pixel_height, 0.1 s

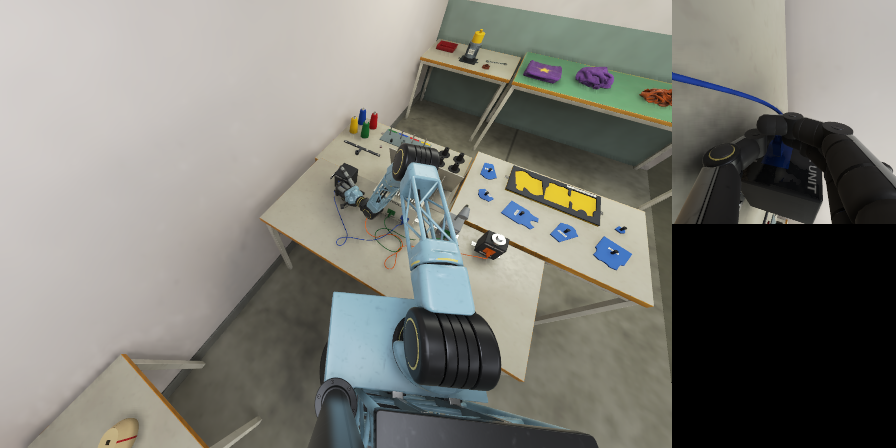R 16 1001 879, -62 25 74, -14 -97 20, 10, tips 0 -25 181, 30 -19 147, 0 8 172, -30 126 155. Base. Camera 1063, 0 85 53, 100 0 0

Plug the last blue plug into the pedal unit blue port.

R337187062500500500499t500502499i500500500m500499500r500500500 B500500500
